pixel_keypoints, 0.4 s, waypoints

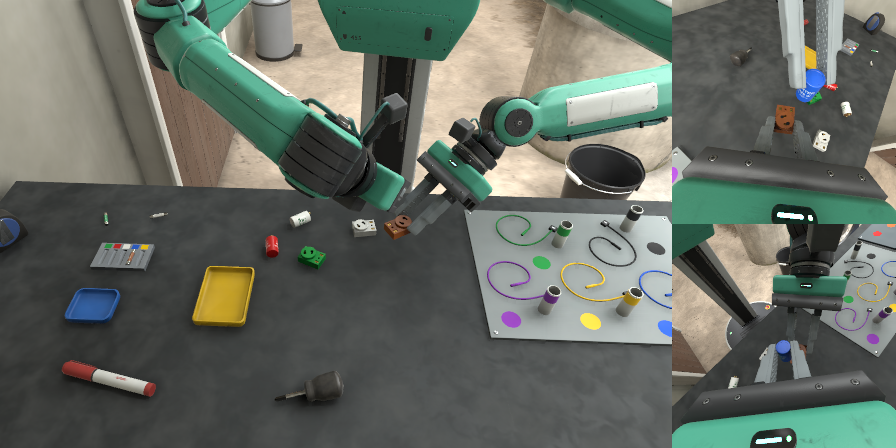R 78 -53 717, 46 10 88, 75 50 -44, 20. L 116 -7 769, -68 70 19, -47 -62 62, 27. Camera 643, 1 -71 -71

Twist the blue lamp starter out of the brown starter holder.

R481410489502462486511474497 L620468520563541509569553531
